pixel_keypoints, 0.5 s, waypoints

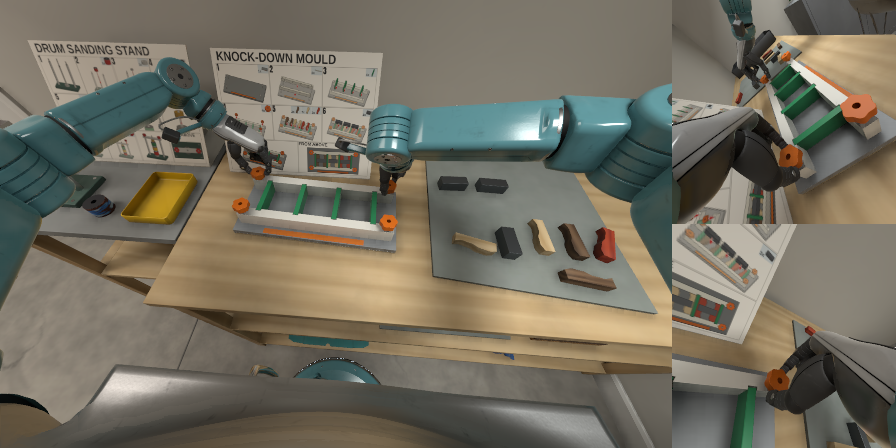R 130 -95 544, 0 56 83, 61 -65 45, 17, tips 15 24 124, 15 68 125, 7 45 63. L -199 -135 571, 0 57 82, -100 -4 3, 17, tips 12 -25 124, 15 -68 125, 7 -45 63. Base. Camera 1291, 0 -57 -82

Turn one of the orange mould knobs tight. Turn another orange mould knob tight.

R563377501548443510555438491t504521494i503482494m500499501 L405355499418418502425422494t506478494i504521493m500501501 B500500500
